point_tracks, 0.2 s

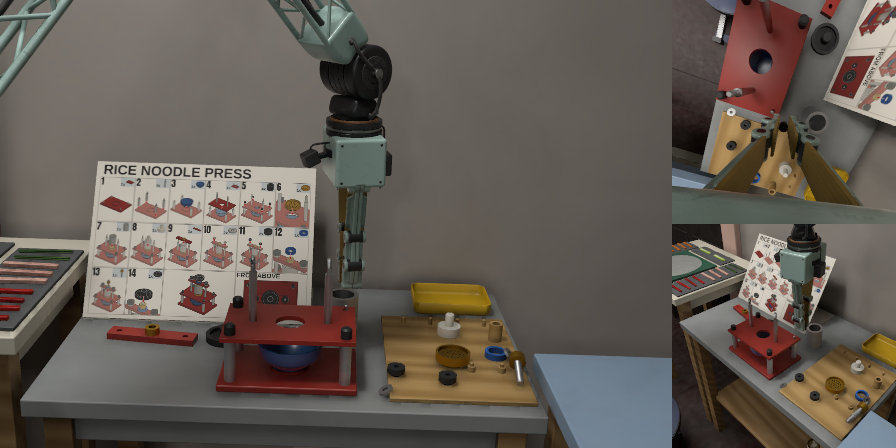R 24 81 1422, -2 95 32, -20 -31 93, 16. Camera 1406, 3 -95 -30
0: (351.0, 202.9, 1.384)
1: (351.4, 275.2, 1.405)
2: (346.8, 267.3, 1.439)

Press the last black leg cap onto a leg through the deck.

0: (345.9, 205.7, 1.363)
1: (345.3, 278.5, 1.386)
2: (341.0, 272.5, 1.412)
